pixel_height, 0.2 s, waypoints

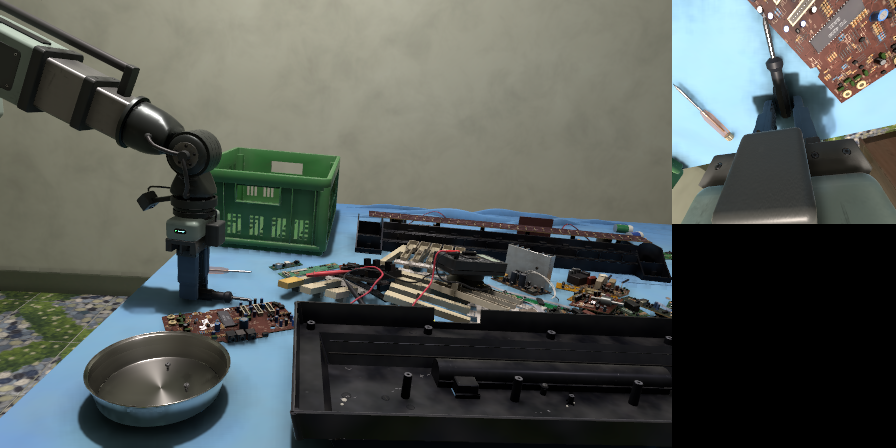R -206 323 742, 0 100 0, -15 0 -99, 28. Camera 342, 2 26 97, 100 -8 0

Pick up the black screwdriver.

R193288015500499500500
